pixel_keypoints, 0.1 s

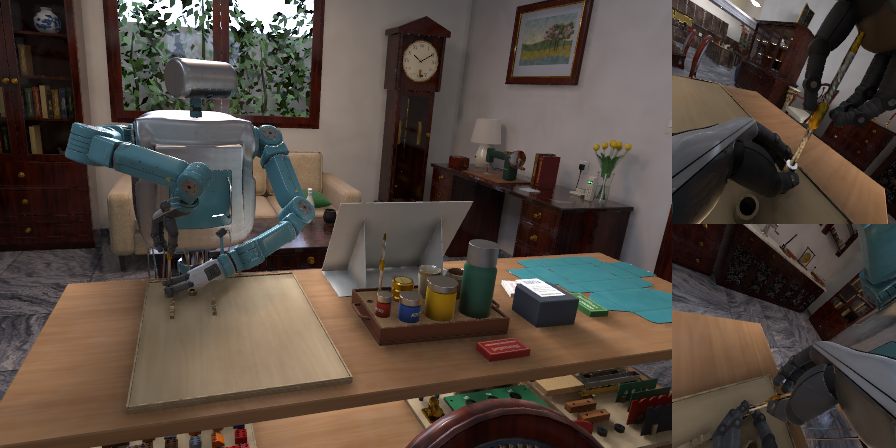R -438 63 1223, -6 96 28, -80 -21 57, 20, tips 15 29 124, 24 64 125, 6 64 125. L -440 160 1250, -92 32 23, 14 -27 95, 9, tips 15 -34 124, 24 -57 125, 7 -60 125. Base. Camera 1391, 6 -96 -28

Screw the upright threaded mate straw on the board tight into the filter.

R330468500336536502329533499t501500500i500500500m500500500 L373568500336586496333590503t501481493i498508497m499508497 B500500500
